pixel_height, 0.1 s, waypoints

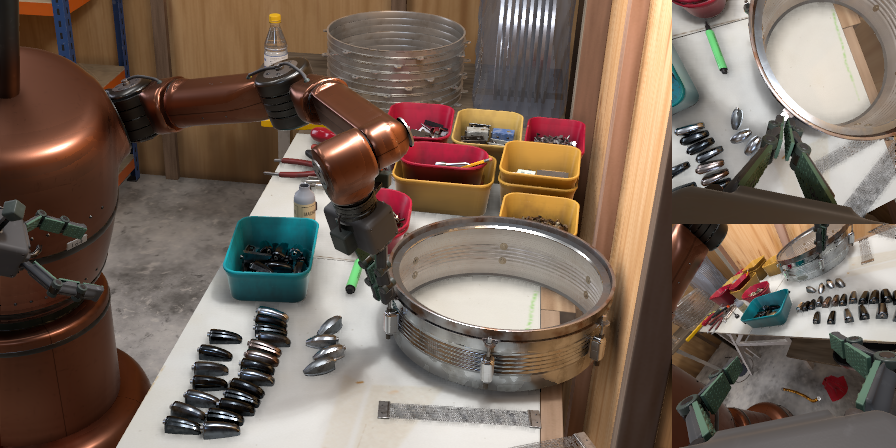R -392 792 1349, 77 48 42, 35 23 -91, 138. L 77 819 1310, 25 94 23, 70 -1 -72, 4. Camera 941, 0 47 88, 100 0 0

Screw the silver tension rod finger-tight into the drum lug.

R091262147500500500500 L380286121501576501496
